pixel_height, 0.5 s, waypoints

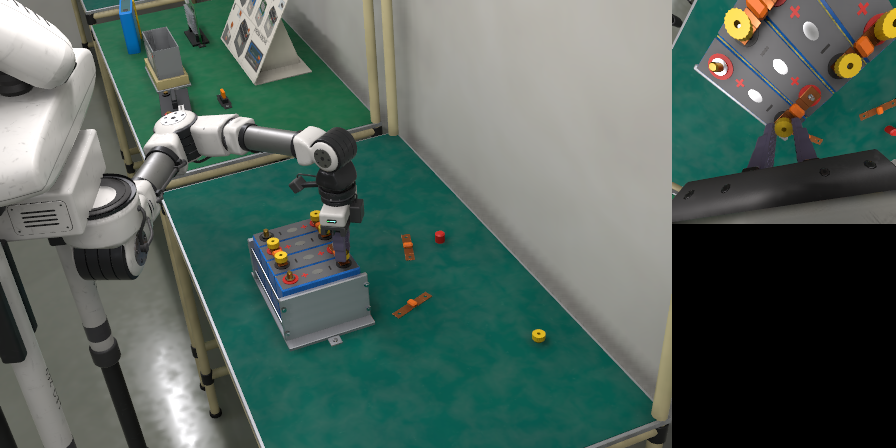R -72 1002 1364, -1 100 0, 23 0 97, 23. Base. Camera 1160, -5 57 82, 100 8 0

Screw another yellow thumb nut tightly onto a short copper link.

R342250157499512499515
